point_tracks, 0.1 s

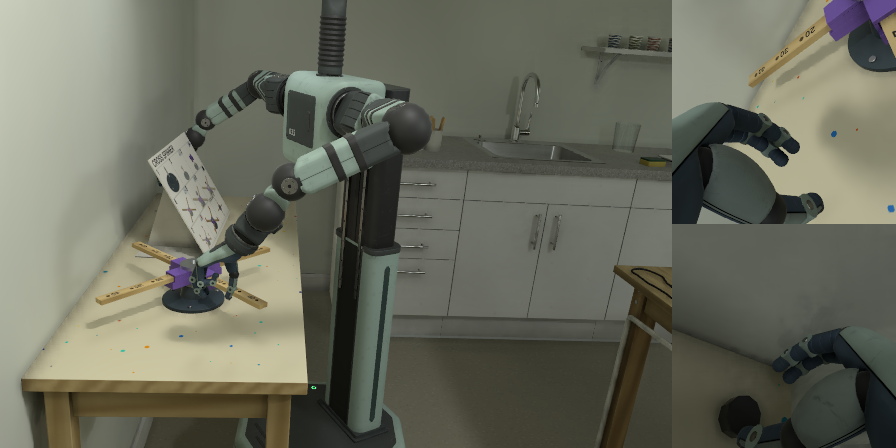R -582 -138 2101, -8 95 29, -91 -19 38, 49, tips 13 8 105, 20 70 105, 5 70 105, -9 34 55. L -229 131 1158, -6 95 30, 98 11 -15, 34, tips 12 -16 104, 20 -63 106, 5 -63 105, -8 -34 56. Base. Camera 620, 7 -95 -31
0: (167.9, 149.3, 2.066)
1: (176.1, 185.0, 2.088)
2: (160.2, 181.7, 2.114)
3: (0.013, 0.008, 0.105)
4: (0.020, 0.070, 0.105)
5: (0.005, 0.070, 0.105)
6: (-0.009, 0.034, 0.055)
10: (215.6, 232.2, 1.121)
11: (229.1, 293.2, 1.154)
12: (202.1, 289.5, 1.162)
13: (0.012, -0.016, 0.104)
14: (0.020, -0.063, 0.106)
15: (0.005, -0.063, 0.105)
16: (-0.008, -0.034, 0.056)
base: (0.000, 0.000, 0.000)

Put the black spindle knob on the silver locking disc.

0: (169.9, 153.2, 2.074)
1: (178.0, 188.7, 2.096)
2: (162.1, 185.4, 2.122)
3: (0.013, 0.009, 0.105)
10: (215.4, 232.2, 1.121)
11: (229.2, 293.2, 1.154)
12: (201.8, 289.5, 1.162)
16: (-0.008, -0.034, 0.055)
